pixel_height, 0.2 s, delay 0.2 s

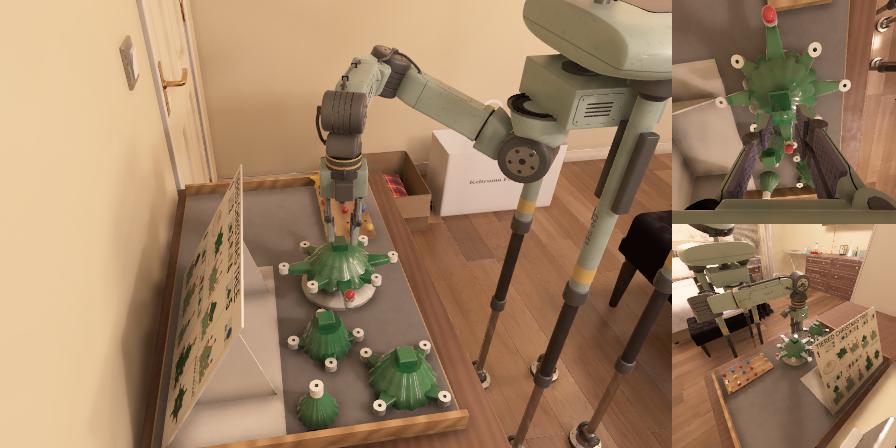R 14 590 784, 0 100 0, 100 0 2, 30. Base. Camera 756, 0 59 81, 100 0 0

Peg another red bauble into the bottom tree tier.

R338218166501500500500 B500500500
